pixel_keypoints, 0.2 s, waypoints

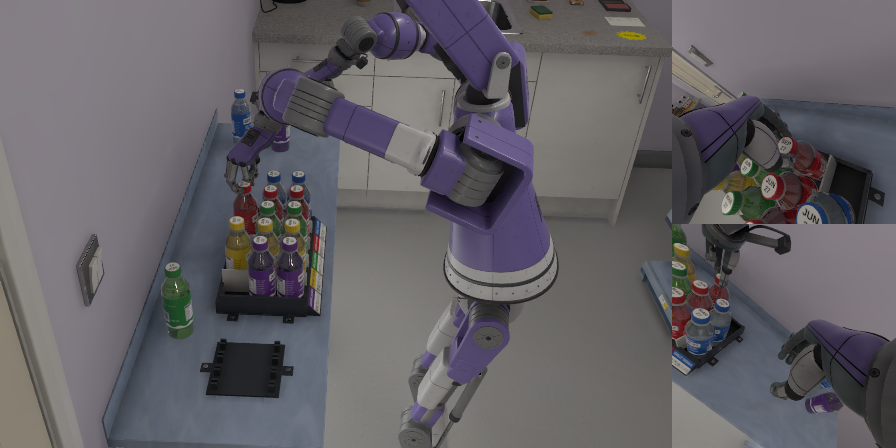R -52 -280 1846, -3 82 57, -99 4 -11, 39, tips 15 20 124, 24 74 125, 7 74 125, -10 40 66. L -208 -91 1674, -3 82 57, 67 -41 62, 24, tips 15 -28 124, 24 -67 125, 7 -66 125, -11 -43 56. Base. Camera 1082, 3 -82 -58

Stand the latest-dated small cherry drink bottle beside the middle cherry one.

R479266500489332500469333500t500500500i500500500m500499500r500500500 L406375503414440500404447506t502479494i498511497m500511496r500500500 B500500500
